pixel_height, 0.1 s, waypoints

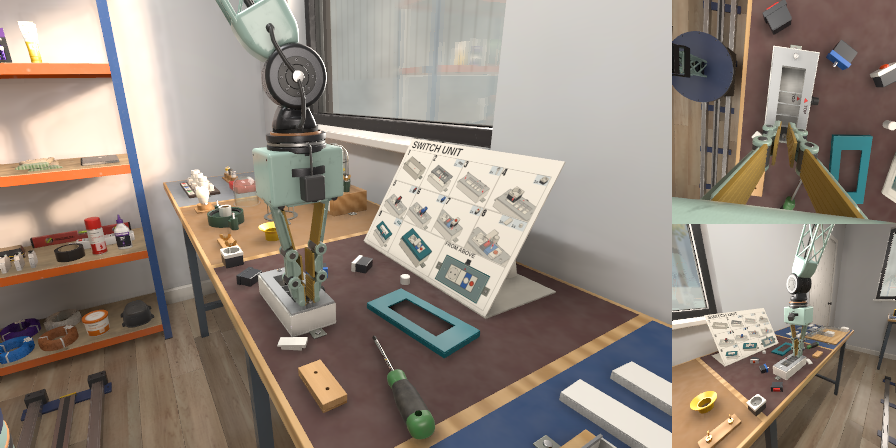R -61 320 584, 0 100 -1, 88 0 48, 13. Base. Camera 390, -1 33 94, 100 3 0

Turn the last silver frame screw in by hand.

R309294070502500501499 B500500500
